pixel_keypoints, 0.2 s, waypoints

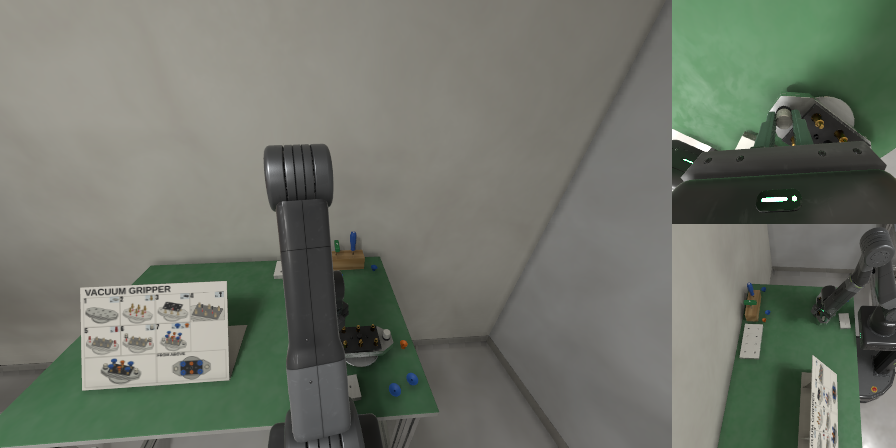R -14 367 736, 0 87 49, 70 -35 62, 22. Base. Camera 1601, 0 -87 -49

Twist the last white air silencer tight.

R494629498490667510499664486 B500500500
